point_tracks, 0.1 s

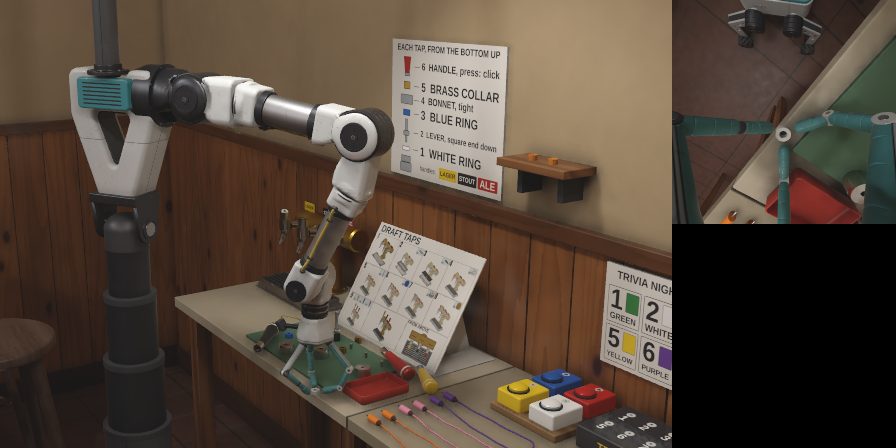R -46 396 2043, 0 97 26, 76 -17 63, 32, tips 0 -22 167, 19 11 168, -19 11 167. Base. Camera 882, 0 -97 -25
0: (314.3, 349.2, 2.012)
1: (305.7, 402.1, 2.027)
2: (323.5, 395.5, 2.059)
3: (0.000, -0.022, 0.167)
4: (0.019, 0.011, 0.168)
5: (-0.019, 0.011, 0.167)
base: (0.000, 0.000, 0.000)

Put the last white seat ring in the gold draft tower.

0: (314.4, 350.3, 2.013)
1: (305.8, 403.2, 2.027)
2: (323.8, 396.6, 2.059)
5: (-0.019, 0.011, 0.168)
